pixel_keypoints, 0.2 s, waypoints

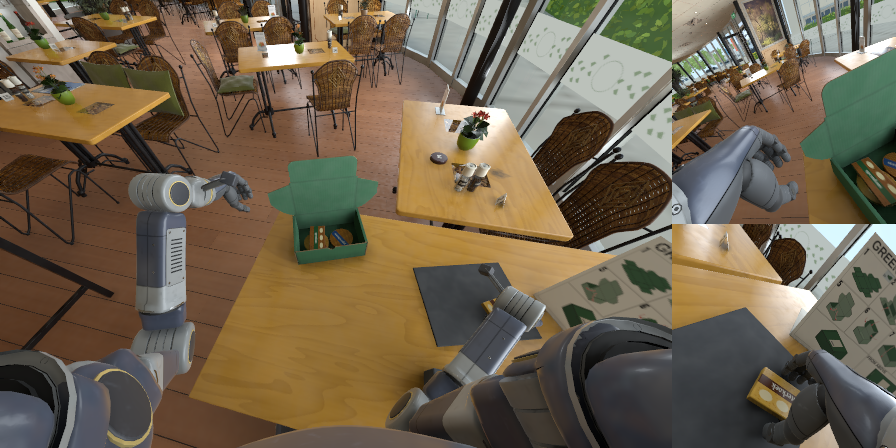R 477 264 650, 0 62 79, 96 -22 17, 72, tips 15 3 124, 21 90 126, 4 90 125, -13 91 122, -28 92 108. L -247 -62 620, 26 45 85, 12 86 -50, 28, tips 15 -25 124, 21 -68 125, 4 -69 125, -13 -69 121, -28 -71 109. Base. Head -3 52. Camera 697, 0 -62 -78

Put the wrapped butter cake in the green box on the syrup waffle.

R690611501650640501673627500t500505500i500496500m500496500r500497500l500494502 L380424500410478497411453503t500499500i500500500m500500500l500500500 B500500500 E500500
